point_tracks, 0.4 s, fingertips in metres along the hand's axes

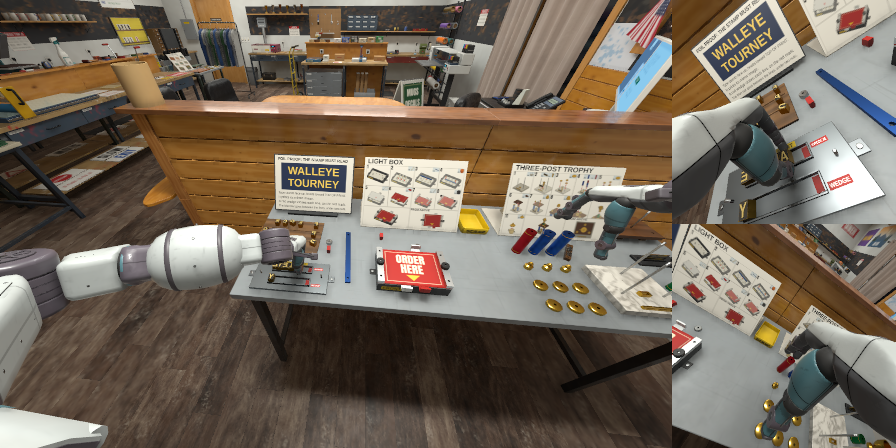R 625 19 571, 0 74 67, 12 -66 74, 119, tips 21 -14 152, 30 130 154, 6 130 155. L -131 148 810, 0 75 66, -3 66 -75, 10, tips 21 -36 153, 24 -76 155, 9 -56 79. Base. Head 7 42. Camera 688, 0 -74 -67
0: (620.1, 190.9, 0.491)
1: (600.5, 251.0, 0.520)
2: (562.9, 213.2, 0.622)
3 thumb: (0.021, -0.014, 0.152)
4 index: (0.030, 0.130, 0.154)
5 middle: (0.006, 0.130, 0.155)
10: (294.8, 240.7, 0.730)
11: (298.2, 267.2, 0.799)
12: (299.5, 260.6, 0.821)
13 thumb: (0.021, -0.036, 0.153)
14 index: (0.024, -0.076, 0.155)
15 middle: (0.009, -0.056, 0.079)
base: (0.000, 0.000, 0.000)
head: (0.123, 0.733)

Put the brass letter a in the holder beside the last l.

0: (619.8, 190.7, 0.491)
1: (600.2, 250.8, 0.520)
2: (562.7, 213.0, 0.623)
10: (294.7, 240.9, 0.731)
11: (298.1, 267.7, 0.798)
12: (299.4, 260.4, 0.823)
13 thumb: (0.021, -0.033, 0.153)
14 index: (0.023, -0.081, 0.155)
